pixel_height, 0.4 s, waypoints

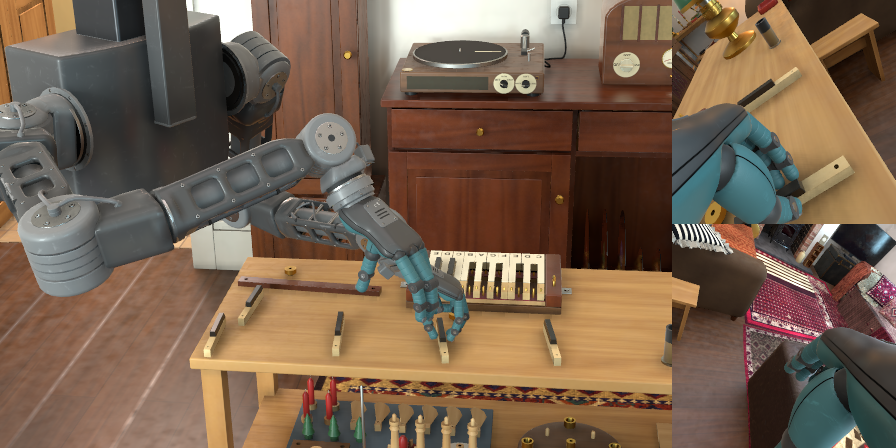R 55 674 1340, 0 100 0, 76 0 -64, 96, tips 15 -12 123, 21 106 124, 4 106 125, -13 107 122. L 156 988 1810, 1 100 -1, -100 1 0, 15, tips 15 -32 125, 24 -61 126, 7 -62 126, -10 -40 66. Base. Camera 1019, -2 39 92, 100 4 0

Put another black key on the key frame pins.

R396294345 L441332028500500500485t500497500i500506500m500507500r500501500 B500500500
